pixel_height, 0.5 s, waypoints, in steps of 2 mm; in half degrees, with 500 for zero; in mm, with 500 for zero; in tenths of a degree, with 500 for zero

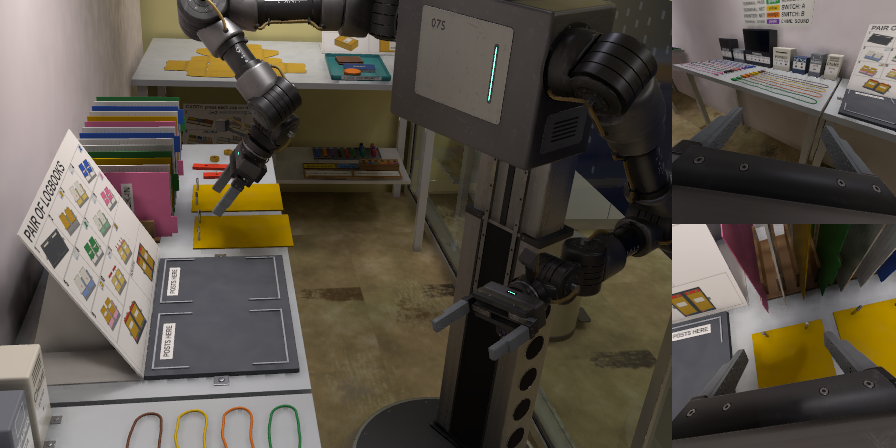R -215 681 1428, -57 82 -8, -14 0 99, 106. L 234 667 941, -77 17 -61, -58 18 79, 110. Base. Camera 1616, 2 46 89, 100 -5 0

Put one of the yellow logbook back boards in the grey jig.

R197222436500500499500 L466336474 B500500500
